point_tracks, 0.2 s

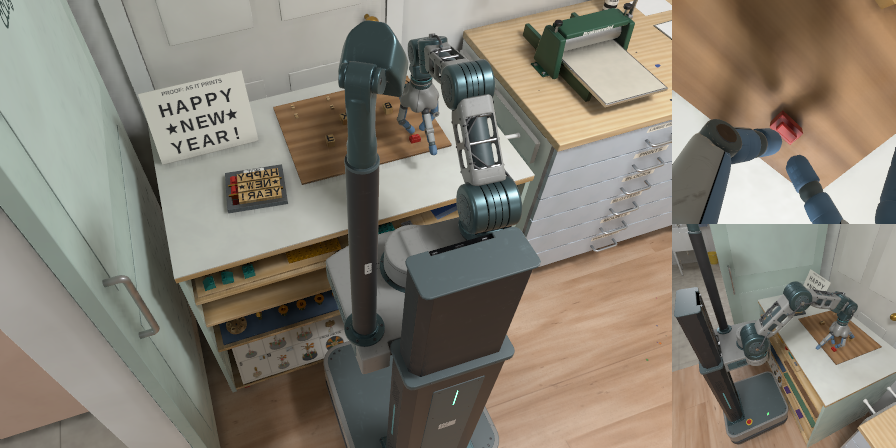R 240 -287 1665, 5 62 79, 96 -25 14, 13, tips 0 -16 157, 123 0 138, 0 16 157, -124 0 138. Base. Camera 1206, -5 -62 -78
0: (419.0, 93.6, 1.571)
1: (410.8, 127.3, 1.663)
2: (421.4, 124.7, 1.668)
3: (0.000, -0.016, 0.157)
4: (0.123, 0.000, 0.138)
5: (0.000, 0.016, 0.157)
6: (-0.124, 0.000, 0.138)
base: (0.000, 0.000, 0.000)

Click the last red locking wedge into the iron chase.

0: (418.5, 94.7, 1.576)
1: (410.3, 128.2, 1.668)
2: (420.9, 125.6, 1.673)
4: (0.124, 0.000, 0.138)
